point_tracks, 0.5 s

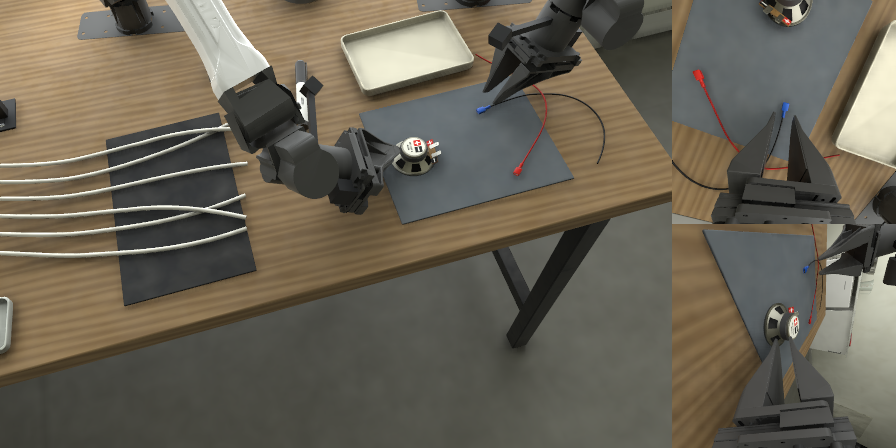R 76 -101 875, 88 7 48, 43 -57 -70, 15. L 237 -198 917, -31 63 72, -47 -75 46, 23. Camera 1522, -4 -50 -86
0: (313.5, 140.5, 0.818)
1: (382.6, 159.9, 0.888)
2: (394.5, 144.1, 0.863)
10: (536.7, 21.6, 0.831)
11: (484.8, 81.5, 0.926)
12: (501.7, 100.2, 0.907)

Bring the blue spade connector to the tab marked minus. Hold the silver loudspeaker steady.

0: (320.0, 146.3, 0.823)
1: (388.6, 158.5, 0.893)
2: (399.8, 143.0, 0.868)
10: (529.7, 35.2, 0.846)
11: (478.7, 91.9, 0.942)
12: (494.8, 110.8, 0.923)
